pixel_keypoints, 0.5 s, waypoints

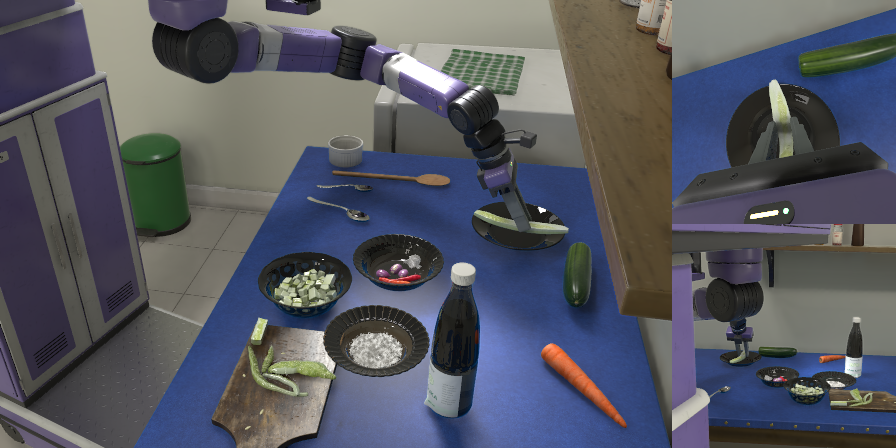R 385 -7 1386, 47 81 35, -27 50 -82, 23. Camera 775, -1 -85 -53

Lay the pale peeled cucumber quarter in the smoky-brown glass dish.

R663421500685481507684507492
